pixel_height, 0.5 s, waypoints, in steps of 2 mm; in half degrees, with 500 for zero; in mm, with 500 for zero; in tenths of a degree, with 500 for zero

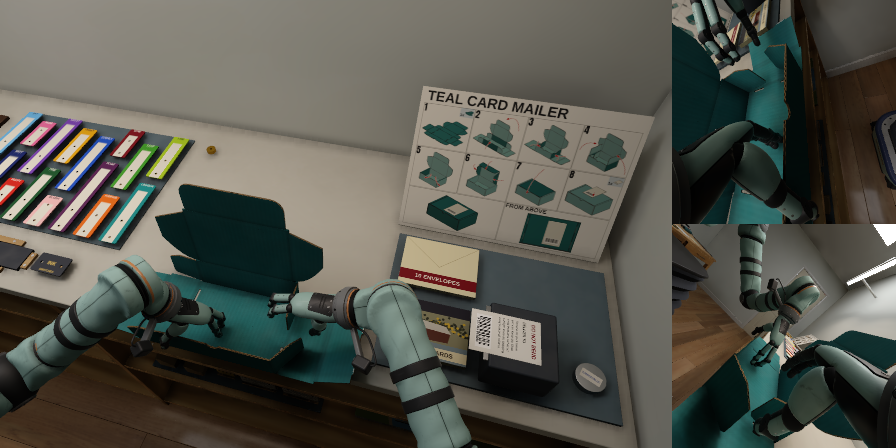R -90 691 329, -41 90 13, -86 -43 28, 66, tips 13 0 104, 18 79 105, 4 78 105. L -281 745 324, -32 94 -13, -84 -34 -42, 81, tips 13 7 102, 18 -88 104, 3 -90 105. Base. Camera 1617, -2 79 62, 100 2 0

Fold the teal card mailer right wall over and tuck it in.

R320356454484522461501t500499500i500500500 L191340431496501503500t499499500i500499499m501498501 B500500500
